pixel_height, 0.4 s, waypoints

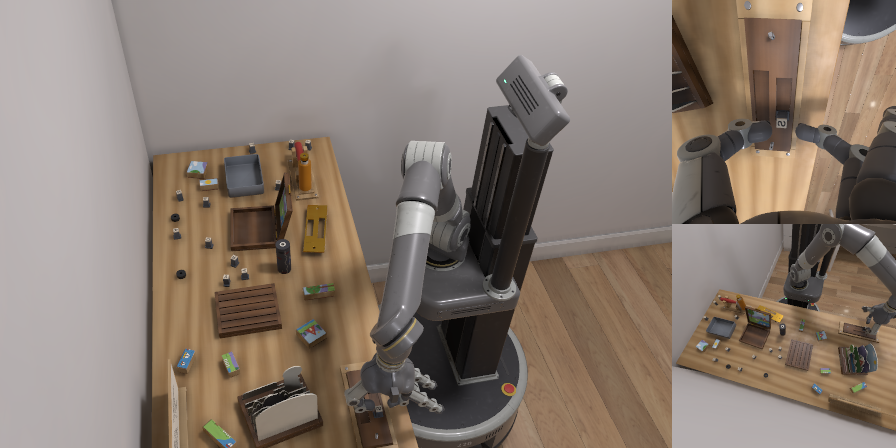R 111 1377 810, -6 100 0, 98 6 17, 28, tips 0 -27 158, 30 125 157, 0 25 160, -30 124 157. Base. Camera 1433, 1 71 71, 100 -1 0

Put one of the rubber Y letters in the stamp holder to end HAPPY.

R372393076483518504499t500499500i500500500m500500500r500500501 B500500500
